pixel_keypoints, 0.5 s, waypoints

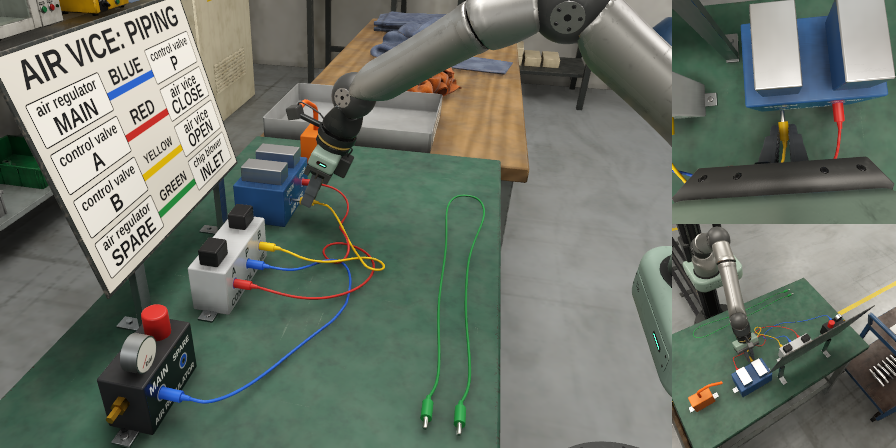R -51 -51 1110, -37 75 55, 24 -50 84, 12. Camera 567, 1 -86 -50

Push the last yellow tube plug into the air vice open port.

R481381507456461511460453502
